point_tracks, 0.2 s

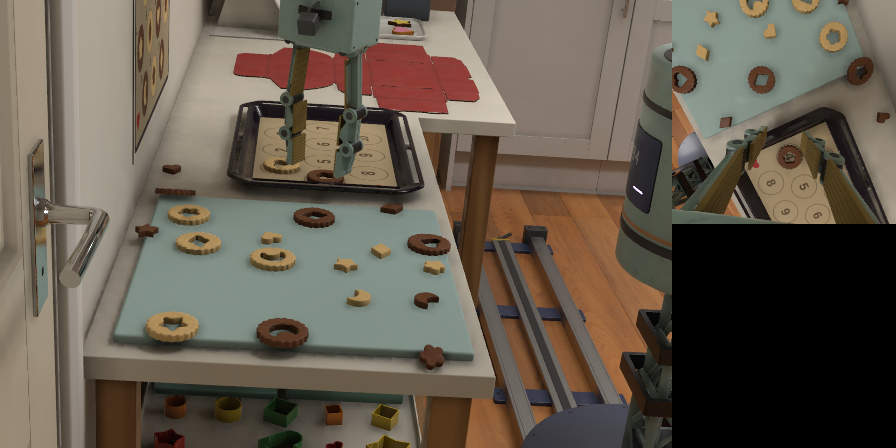R -24 -102 1612, -8 92 39, -85 -26 45, 67. Camera 1399, 7 -92 -39
0: (324.8, 71.0, 1.565)
1: (344.5, 159.1, 1.593)
2: (293.4, 144.8, 1.632)

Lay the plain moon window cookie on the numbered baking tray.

0: (315.6, 80.3, 1.515)
1: (335.4, 171.6, 1.539)
2: (285.3, 156.0, 1.583)
